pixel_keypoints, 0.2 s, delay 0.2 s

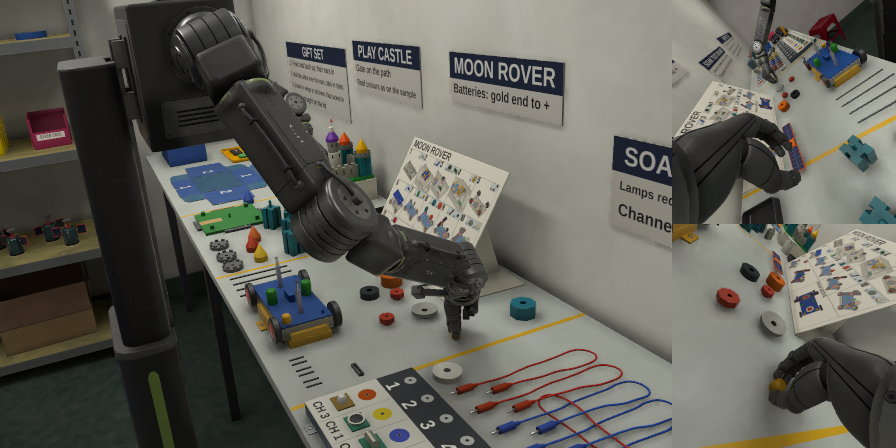R 228 204 1216, 9 93 35, 12 -36 93, 14, tips 12 25 105, 20 51 106, 6 52 106, -8 34 55, -18 33 50. L -64 -115 1673, 9 93 35, -53 -25 81, 26, tips 12 -20 104, 20 -58 105, 5 -58 105, -8 -34 55, -18 -33 50. Base. Camera 1451, -9 -93 -35

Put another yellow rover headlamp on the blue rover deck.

R615573500618661505617653495t501513496i499495498m499494497r500500497l501500498 L470367500t500501500i500500500m500500500r500500500l500500500 B500500500
